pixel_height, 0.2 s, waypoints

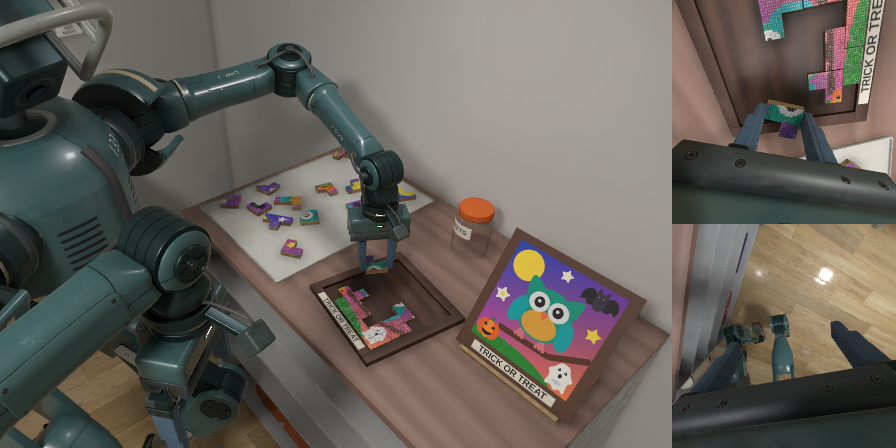R -145 506 349, 0 100 0, -20 0 -98, 110. L 83 697 781, 0 100 -1, -99 0 -12, 44. Base. Camera 756, 0 61 79, 100 -1 0

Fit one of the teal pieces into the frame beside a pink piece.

L383265060500532500497 B500500500
